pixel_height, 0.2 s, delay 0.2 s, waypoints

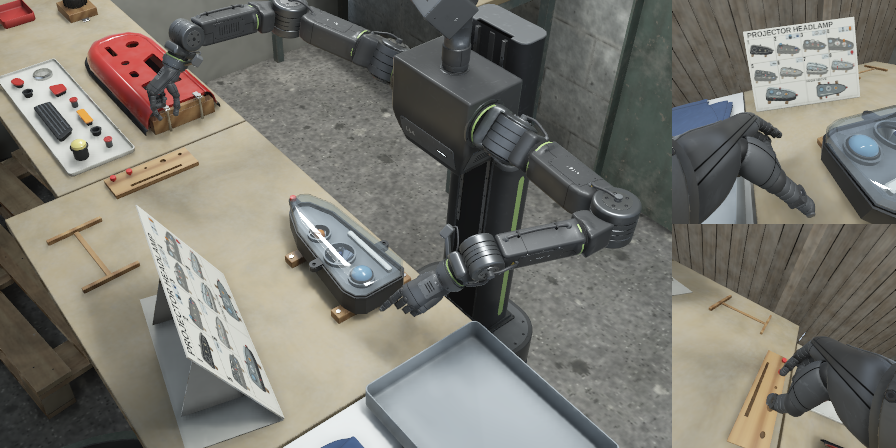R -451 1139 1689, 11 97 -21, -89 0 -47, 16, tips 13 19 105, 13 60 105, 5 36 62, -8 34 55, -18 33 50. L 103 1192 1100, -32 84 44, 81 0 58, 60, tips 13 11 103, 13 -87 104, 5 -37 62, -8 -33 56, -18 -32 50. Base. Camera 1311, -2 67 74, 100 3 0

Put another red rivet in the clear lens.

R141104166524512511501t500500500i500500500m500500500r500500500l500500500 L401297120499500500500t500500500i500499500m500500500r500500501l499500501 B500501500
